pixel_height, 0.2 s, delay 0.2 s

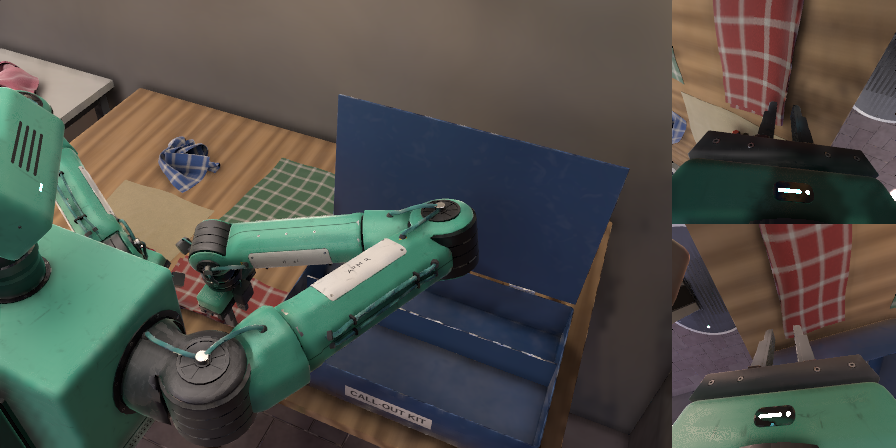R -182 963 764, 7 99 14, 46 -16 87, 28. L -343 1008 837, 15 92 35, -39 38 -84, 21. Base. Camera 1041, 0 69 72, 100 -1 0

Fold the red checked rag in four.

R232302089498526503503 L160290053488500505503 B500500500
